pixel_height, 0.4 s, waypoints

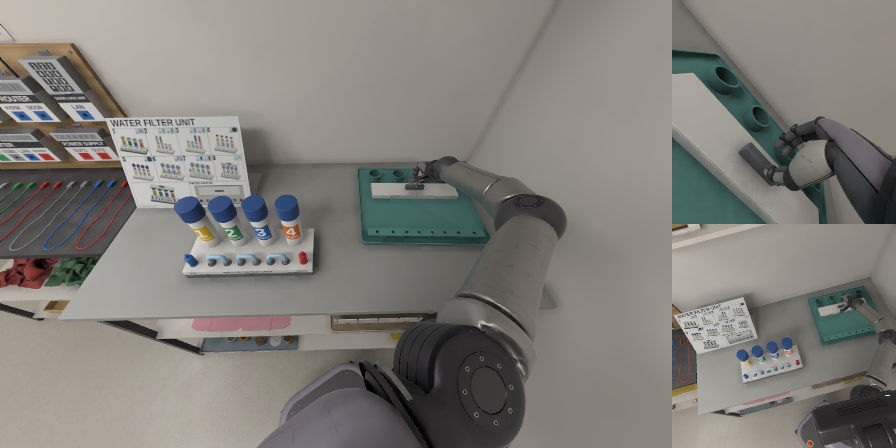R 297 548 634, 1 98 20, 2 -20 98, 24, tips 13 21 104, 20 58 105, 5 58 106, -8 34 55. Base. Head -31 52. Camera 613, 0 79 62, 100 0 0

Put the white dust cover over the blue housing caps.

R414184044502499500501t500500500i500500500m500500500r500500500 B500500500
